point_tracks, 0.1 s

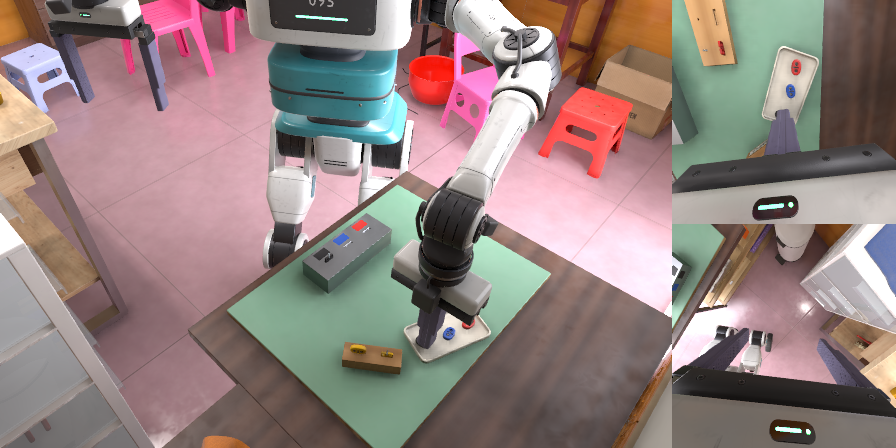R -364 -217 872, 0 71 70, -98 -13 14, 128. L 142 177 795, 0 71 71, 76 45 -46, 0. Base. Camera 728, 0 -71 -70
0: (99.6, 28.1, 0.787)
1: (163.0, 100.9, 0.861)
2: (83.4, 92.5, 0.882)
10: (436.7, 289.1, 0.710)
11: (431.5, 340.0, 0.790)
12: (420.7, 332.9, 0.800)
base: (0.000, 0.000, 0.000)

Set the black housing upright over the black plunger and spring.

0: (99.7, 27.9, 0.788)
1: (163.0, 100.8, 0.862)
2: (83.4, 92.3, 0.882)
10: (440.2, 281.6, 0.709)
11: (442.9, 338.7, 0.782)
12: (416.2, 321.4, 0.805)
